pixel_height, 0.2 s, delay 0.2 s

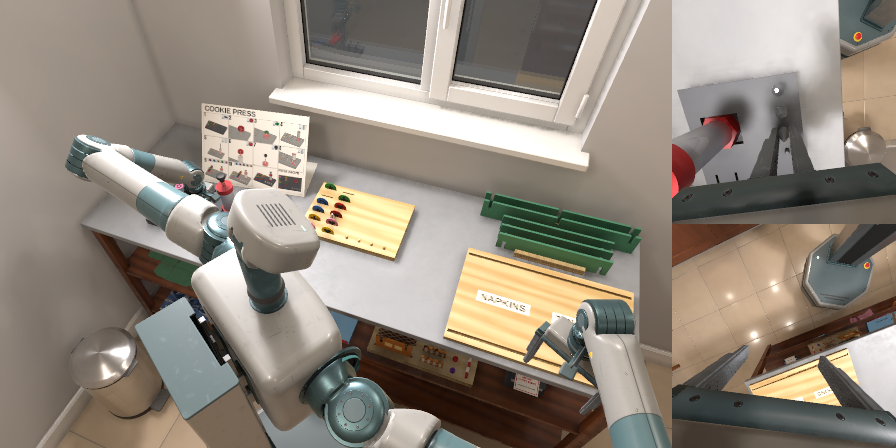R 419 997 391, 0 100 0, -60 0 80, 128. L -497 1287 1077, 0 100 0, -36 0 -93, 18. Base. Camera 1330, -3 77 64, 100 4 0

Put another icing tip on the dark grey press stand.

R556380333 L209227041500500500512 B500500500
